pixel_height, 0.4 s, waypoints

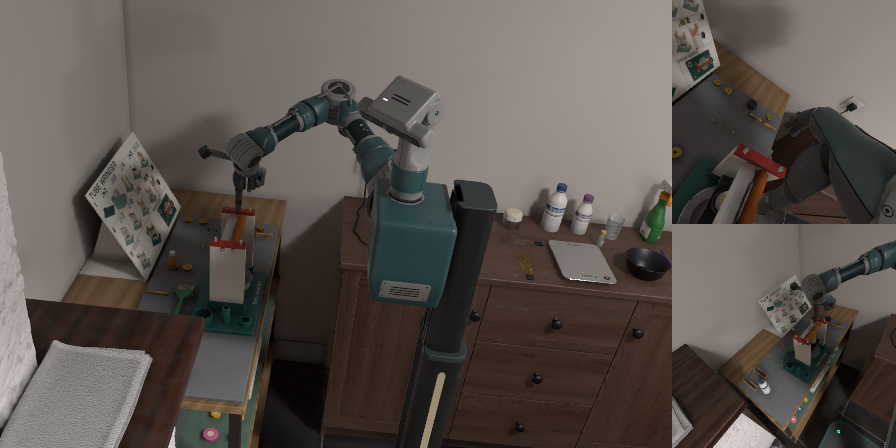R -159 911 1582, -2 100 4, 7 -4 100, 96, tips 15 -11 123, 23 105 124, 6 99 126, -10 40 66, -21 39 59. Base. Camera 1194, 5 52 85, 99 -10 0

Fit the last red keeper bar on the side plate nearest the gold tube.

R242195286498497500500t500504501i501496501m501504499r500500500l500500500 B500500500
